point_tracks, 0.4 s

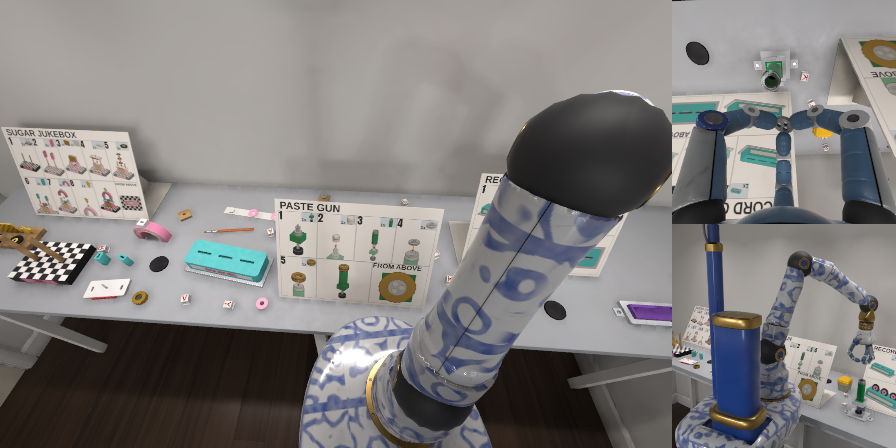R 404 41 650, -1 60 80, -81 -47 35, 18, tips 0 -17 132, 15 7 131, -15 8 132. Base. Camera 779, 0 -61 -79
0: (537.3, 207.1, 0.554)
1: (515.5, 244.4, 0.643)
2: (499.0, 236.4, 0.656)
3: (0.000, -0.017, 0.132)
4: (0.015, 0.007, 0.131)
5: (-0.015, 0.008, 0.132)
base: (0.000, 0.000, 0.000)

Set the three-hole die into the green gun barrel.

0: (546.1, 227.5, 0.558)
1: (520.1, 260.3, 0.649)
2: (509.9, 255.7, 0.657)
3: (0.000, -0.015, 0.130)
4: (0.012, 0.006, 0.130)
5: (-0.011, 0.006, 0.129)
